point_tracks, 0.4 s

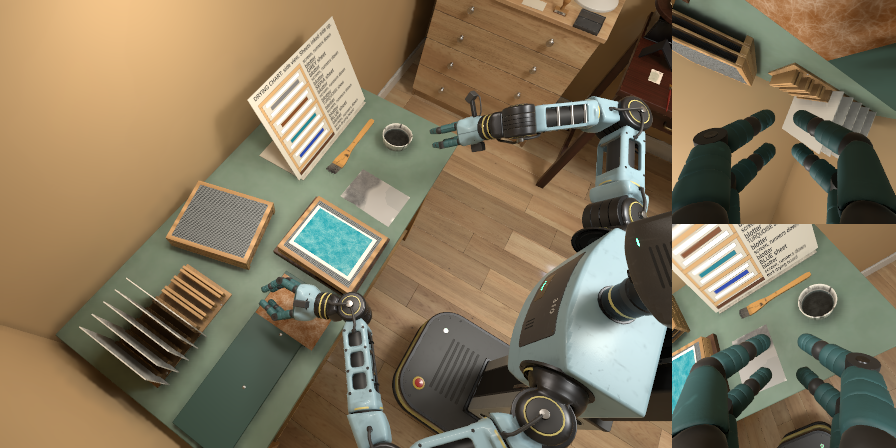R 282 -236 1033, -56 -4 83, 79 -32 52, 24, tips 18 -20 131, 19 20 131, -19 20 131, -19 -20 131. L -160 176 932, -92 -7 40, -12 99 -10, 16, tips 18 16 131, 19 -16 131, -19 -16 131, -19 16 131. Base. Camera 1853, 4 -45 -89
0: (478.7, 128.0, 0.933)
1: (434.5, 137.0, 1.021)
2: (445.1, 133.7, 1.044)
3: (0.018, -0.020, 0.131)
4: (0.019, 0.020, 0.131)
5: (-0.019, 0.020, 0.131)
6: (-0.019, -0.020, 0.131)
10: (313.1, 302.8, 0.885)
11: (267.9, 302.8, 0.930)
12: (269.9, 288.0, 0.934)
13: (0.018, 0.016, 0.131)
14: (0.019, -0.016, 0.131)
15: (-0.019, -0.016, 0.131)
16: (-0.019, 0.016, 0.131)
base: (0.000, 0.000, 0.000)

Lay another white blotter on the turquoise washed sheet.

0: (478.6, 128.0, 0.933)
1: (434.5, 137.0, 1.021)
2: (445.1, 133.6, 1.044)
10: (271.3, 340.6, 0.859)
11: (221.7, 335.7, 0.884)
12: (227.3, 320.8, 0.898)
